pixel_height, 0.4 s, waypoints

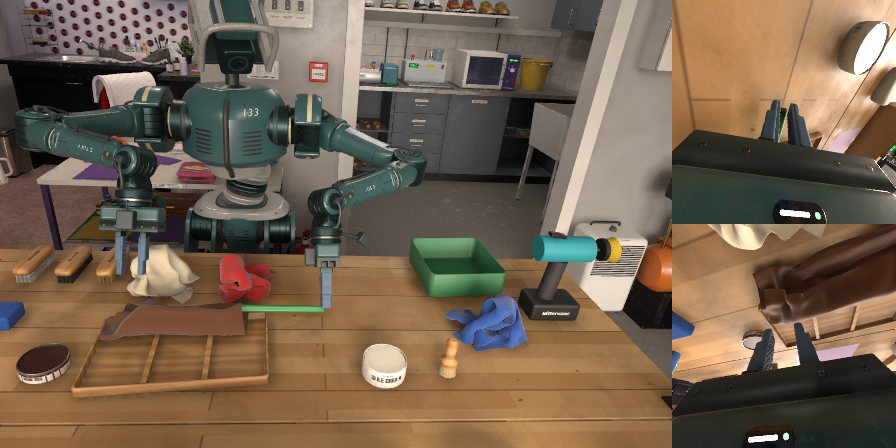R -375 485 780, 0 91 -42, 100 1 2, 29. L 11 556 798, 6 87 -49, 8 -50 -86, 12. Base. Camera 604, 2 43 90, 100 -6 0

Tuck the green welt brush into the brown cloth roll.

R130267119 L322300046500500500495 B500500500
